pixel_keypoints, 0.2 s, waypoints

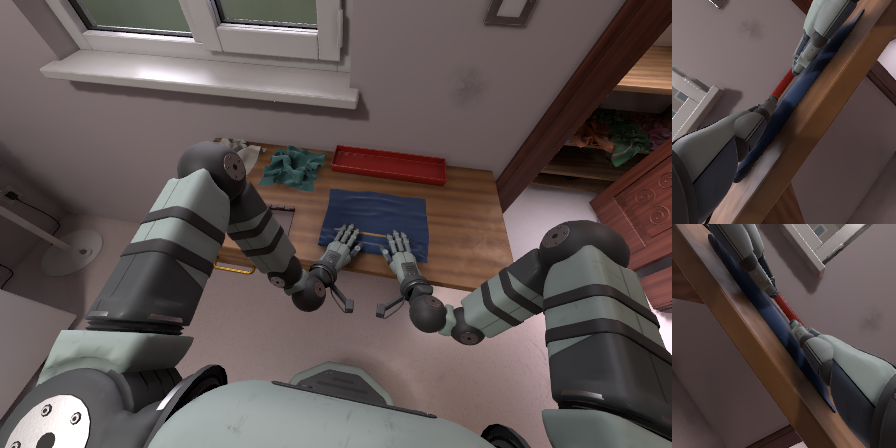R 155 112 694, -4 17 98, -7 -98 17, 24, tips 47 87 63, 22 118 83, 4 129 86, -15 122 81. L 23 92 706, 18 19 97, -38 92 -11, 25, tips 47 -87 62, 23 -121 81, 4 -129 86, -15 -121 83. Base. Head 10 55. Camera 1410, 0 -57 -82

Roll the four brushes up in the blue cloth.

R570548491558568489556539494t500500500i500500500m500500500r500500500 L501533494503556491510529497t500500500i500500500m500500500r500498498 B500500500
